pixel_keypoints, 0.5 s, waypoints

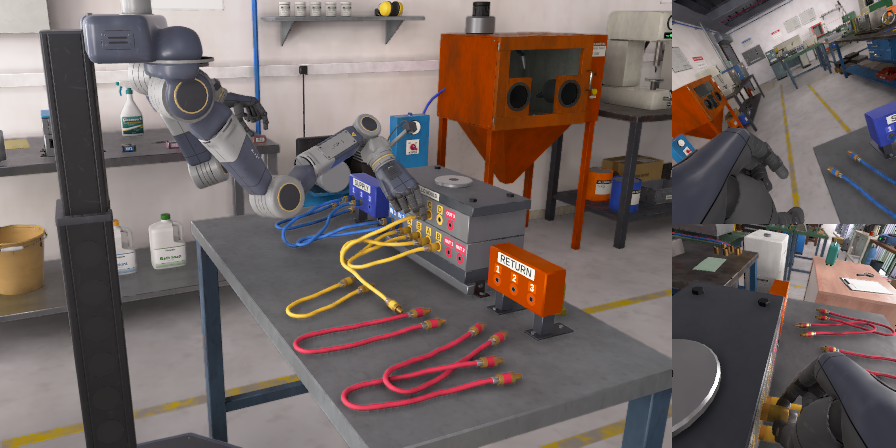R 199 -25 1545, 45 81 37, 23 30 -93, 2, tips 11 36 122, 15 61 126, 6 45 63, -11 43 56, -22 42 50. L -237 -288 1997, 41 88 23, -80 47 -36, 19, tips 15 -23 124, 15 -71 125, 6 -43 74, -10 -40 66, -21 -39 60. Base. Camera 1445, 0 -95 -31

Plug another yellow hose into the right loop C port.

R563417505583480503586481507t509529486i507464481m500499501r500500500l500500500 L404303500415362499428352501t500500500i500500500m500500500r500500500l500500500 B500500500
